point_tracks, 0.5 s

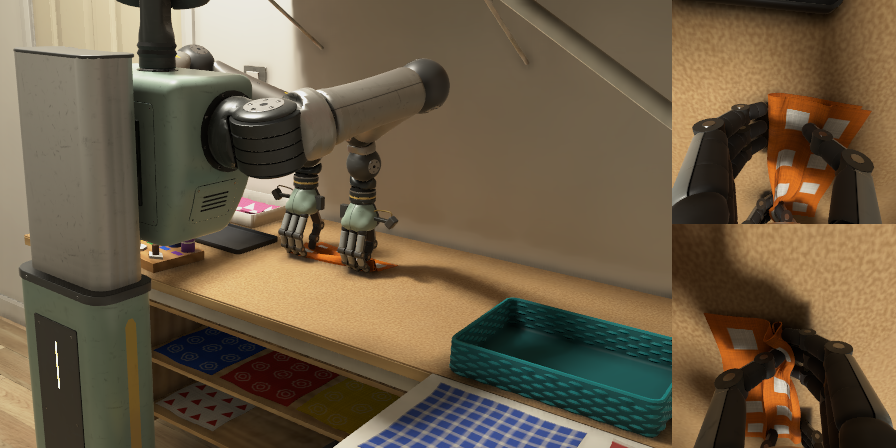R 56 90 1748, -2 96 29, -60 22 -77, 0, tips 0 -7 142, 23 7 145, 0 11 146, -23 7 145. L -77 53 1845, -4 96 27, 61 -20 77, 40, tips 0 30 145, 23 -27 146, 0 -28 146, -23 -28 146. Base. Camera 1373, 3 -96 -28
0: (361.2, 212.1, 1.713)
1: (362.0, 261.3, 1.755)
2: (357.0, 263.6, 1.740)
3: (0.000, -0.007, 0.142)
4: (0.023, 0.007, 0.145)
5: (0.000, 0.011, 0.146)
6: (-0.023, 0.007, 0.145)
10: (304.5, 196.7, 1.812)
11: (311.0, 242.2, 1.868)
12: (295.0, 247.6, 1.821)
13: (0.000, 0.030, 0.145)
14: (0.023, -0.027, 0.146)
15: (0.000, -0.028, 0.146)
16: (-0.023, -0.028, 0.146)
base: (0.000, 0.000, 0.000)

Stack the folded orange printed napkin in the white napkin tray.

0: (361.1, 212.1, 1.713)
1: (362.0, 261.3, 1.755)
2: (356.9, 263.6, 1.740)
3: (0.000, 0.000, 0.139)
4: (0.023, 0.004, 0.144)
5: (0.000, 0.005, 0.144)
6: (-0.023, 0.003, 0.144)
10: (305.3, 196.8, 1.814)
11: (311.7, 242.3, 1.870)
12: (295.9, 247.6, 1.824)
14: (0.023, -0.027, 0.147)
16: (-0.023, -0.027, 0.147)
